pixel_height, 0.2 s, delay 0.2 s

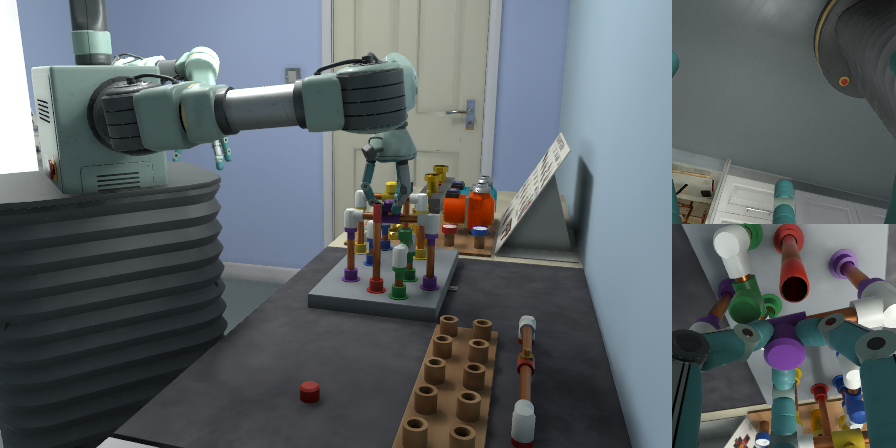R 104 252 1111, 1 100 1, -48 0 88, 20, tips 0 -17 145, 15 9 144, -17 9 144. L -333 224 1523, 0 100 0, 53 0 -85, 142, tips 0 82 147, 71 -41 147, -71 -41 147. Base. Camera 441, 0 25 97, 100 0 0

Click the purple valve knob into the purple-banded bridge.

R390207184499500501506t500531478i463478467m538479467 L208160216500500500500 B500500500
